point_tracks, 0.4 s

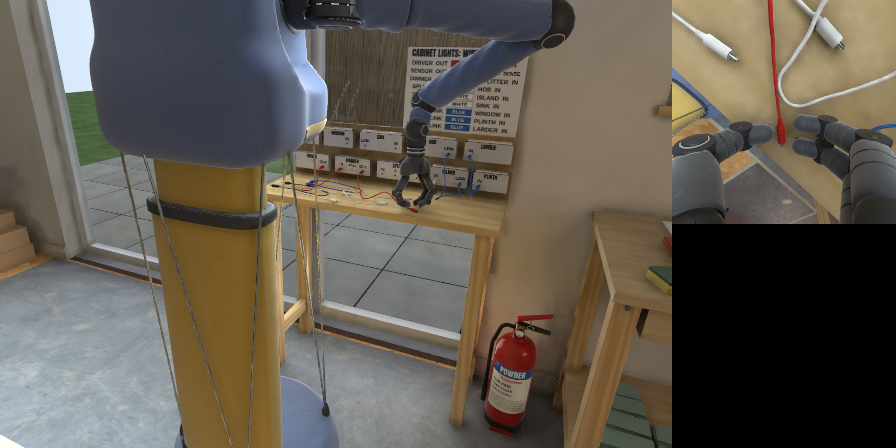R 270 -62 1549, 1 95 31, 92 -13 37, 21, tips 0 -23 159, 15 20 160, -15 21 159. Camera 1377, 1 -93 -37
0: (413.8, 171.4, 1.512)
1: (407.1, 206.0, 1.541)
2: (417.2, 204.7, 1.557)
3: (0.000, -0.023, 0.159)
4: (0.015, 0.020, 0.160)
5: (-0.015, 0.021, 0.159)

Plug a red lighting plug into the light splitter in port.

0: (411.2, 169.2, 1.524)
1: (405.4, 203.9, 1.549)
2: (415.3, 202.6, 1.564)
5: (-0.015, 0.022, 0.159)
